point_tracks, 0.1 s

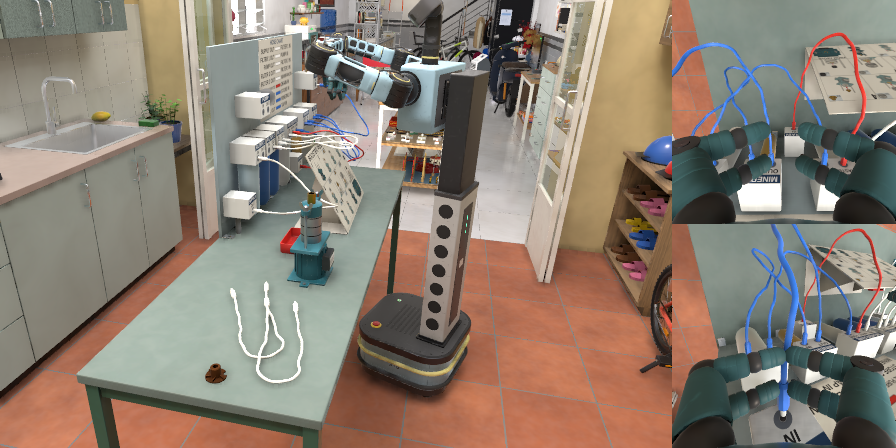R -32 -596 2252, -17 99 -2, -15 -5 -99, 0, tips 19 -6 107, 19 8 109, -19 10 107, -19 -11 107. L 6 -499 2066, -2 92 39, -23 38 -90, 23, tips 19 19 109, 19 -19 109, -19 -19 109, -19 19 109. Base. Camera 722, 3 -92 -40
0: (332.3, 62.1, 2.255)
1: (328.2, 89.3, 2.262)
2: (327.4, 87.9, 2.242)
3: (0.019, -0.006, 0.107)
4: (0.019, 0.008, 0.109)
5: (-0.019, 0.010, 0.107)
6: (-0.019, -0.011, 0.107)
10: (337.0, 69.8, 2.019)
11: (335.3, 101.3, 2.047)
12: (337.7, 99.6, 2.086)
13: (0.019, 0.019, 0.109)
14: (0.019, -0.019, 0.109)
15: (-0.019, -0.019, 0.109)
16: (-0.019, 0.019, 0.109)
base: (0.000, 0.000, 0.000)

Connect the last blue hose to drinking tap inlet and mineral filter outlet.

0: (330.3, 61.9, 2.256)
1: (326.1, 89.1, 2.263)
2: (325.4, 87.7, 2.243)
3: (0.019, 0.006, 0.097)
4: (0.019, -0.011, 0.090)
5: (-0.019, -0.008, 0.091)
6: (-0.019, 0.007, 0.091)
13: (0.019, 0.020, 0.109)
14: (0.019, -0.020, 0.109)
15: (-0.019, -0.020, 0.109)
